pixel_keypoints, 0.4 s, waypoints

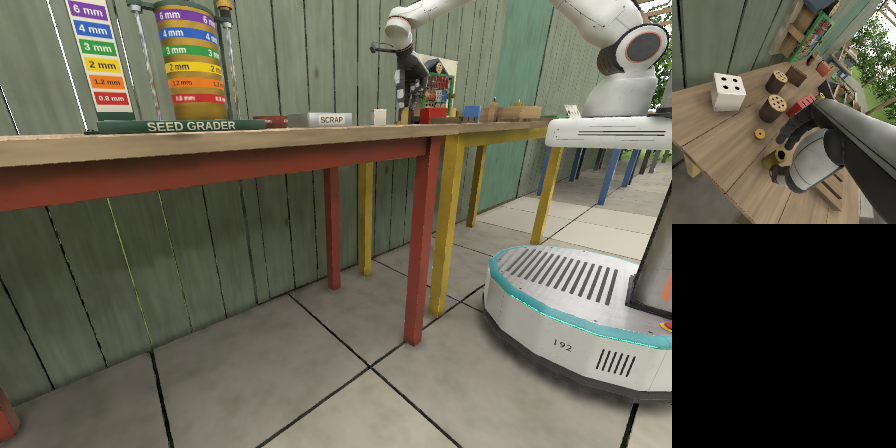R 291 -498 1178, 2 94 34, 61 -28 74, 40, tips 21 35 176, 34 97 178, 9 97 178, -14 58 93, -30 56 84. Base. Camera 807, -2 -94 -33

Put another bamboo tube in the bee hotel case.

R570275500565321496572323504i500500500m500500500r500500500l500500499
